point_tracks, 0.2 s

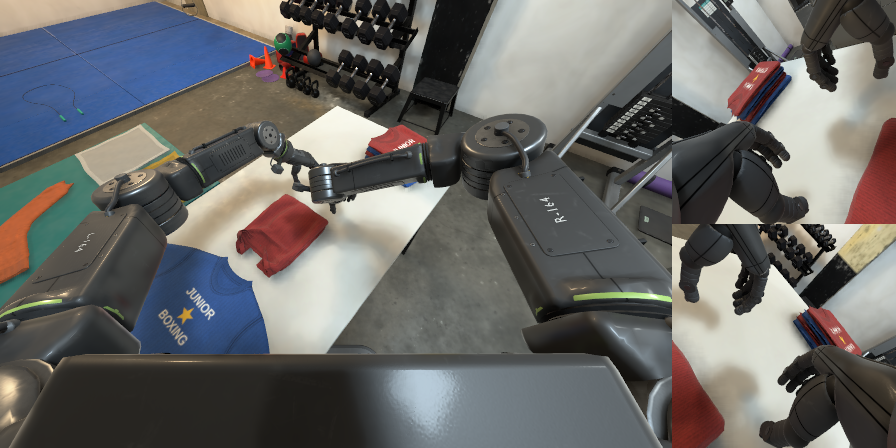R 5 -60 664, -1 56 83, 40 -76 51, 42, tips 12 12 104, 18 66 105, 3 67 106, -11 67 102, -24 69 92. L -95 -144 718, -2 55 83, -90 35 -25, 42, tips 13 -12 104, 18 -67 105, 4 -67 105, -11 -67 102, -24 -69 92. Base. Head 0 57. Camera 623, 0 -55 -84
0: (337.5, 172.7, 0.565)
1: (332.5, 210.4, 0.649)
2: (340.9, 195.5, 0.680)
3: (0.012, 0.012, 0.104)
4: (0.018, 0.066, 0.105)
5: (0.003, 0.067, 0.106)
6: (-0.011, 0.067, 0.102)
7: (-0.024, 0.069, 0.092)
10: (301.3, 146.8, 0.618)
11: (296.2, 181.0, 0.710)
12: (314.3, 175.1, 0.726)
13: (0.013, -0.012, 0.104)
14: (0.018, -0.067, 0.105)
15: (0.004, -0.067, 0.105)
16: (-0.011, -0.067, 0.102)
17: (-0.024, -0.069, 0.092)
base: (0.000, 0.000, 0.000)
head: (-0.001, 0.990)

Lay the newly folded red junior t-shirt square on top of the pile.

0: (332.0, 175.8, 0.578)
1: (327.5, 213.2, 0.658)
2: (335.4, 199.0, 0.692)
3: (0.012, 0.013, 0.104)
5: (0.003, 0.066, 0.106)
6: (-0.011, 0.066, 0.102)
7: (-0.024, 0.068, 0.092)
10: (297.3, 151.8, 0.628)
11: (292.1, 185.1, 0.718)
12: (308.7, 179.8, 0.735)
13: (0.013, -0.013, 0.104)
14: (0.018, -0.065, 0.105)
15: (0.004, -0.065, 0.105)
16: (-0.011, -0.065, 0.102)
17: (-0.023, -0.067, 0.092)
